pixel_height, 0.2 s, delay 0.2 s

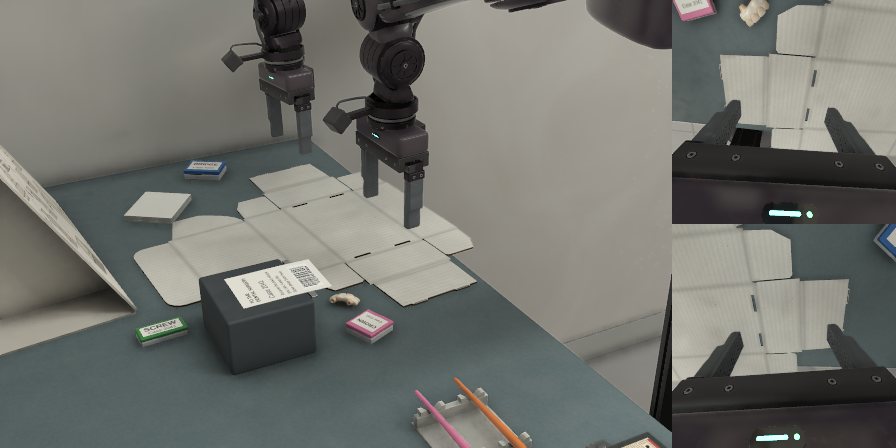R -92 511 1342, 3 100 -3, -49 4 87, 96. L 60 509 1073, -1 100 4, -48 -4 88, 96. Base. Camera 614, -1 45 89, 100 3 0

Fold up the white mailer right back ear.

R256175048494501497486 L351250051506500505486 B500500500
